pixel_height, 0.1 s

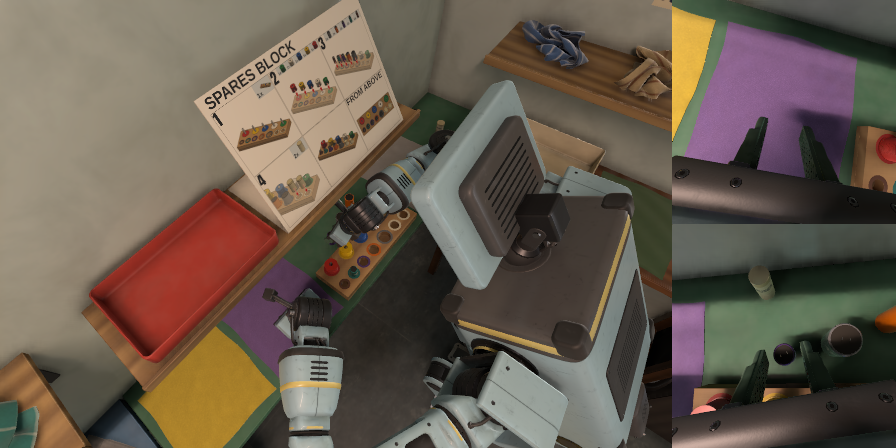R -64 914 548, -45 85 26, 49 -1 87, 38. L -171 885 301, -38 86 33, 64 -1 77, 38. Base. Camera 969, -5 84 54, 100 6 0

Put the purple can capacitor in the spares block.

R331234044499501499500 L288311083 B500500500
